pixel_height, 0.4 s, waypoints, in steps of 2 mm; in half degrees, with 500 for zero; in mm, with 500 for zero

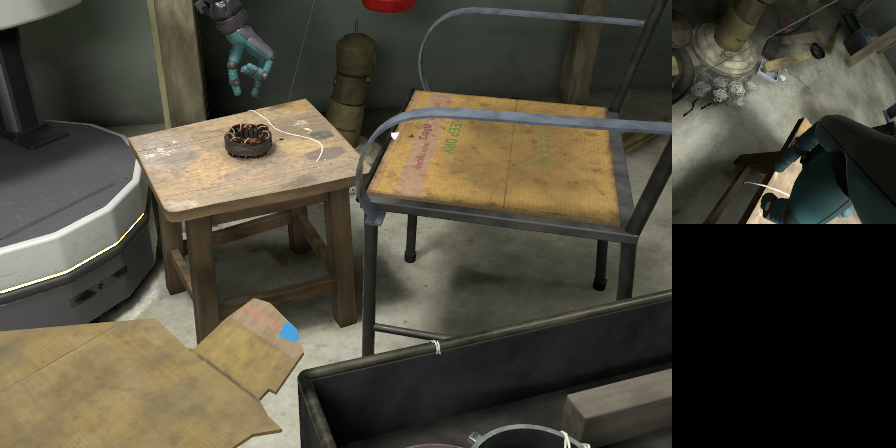R -187 537 1391, -19 95 -24, 84 28 46, 6, tips 18 27 122, 21 67 123, 5 29 74, -8 26 70, -17 29 63. Camera 939, 0 53 85, 100 1 0

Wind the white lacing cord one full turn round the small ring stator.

R248095194495503494499t500499500i500500500m500500501r500500498l501500501
